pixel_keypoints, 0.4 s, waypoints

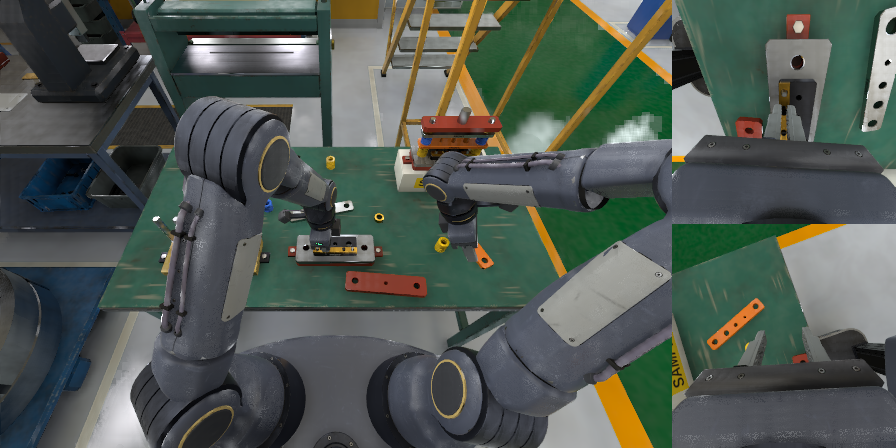R 309 49 642, 49 59 64, -26 80 -54, 52. L -29 60 787, 5 56 83, 9 -83 56, 8. Base. Head 0 56. Camera 764, 0 -56 -83

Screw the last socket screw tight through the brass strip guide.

R623482500 L485496507489528503488537509 B499500500
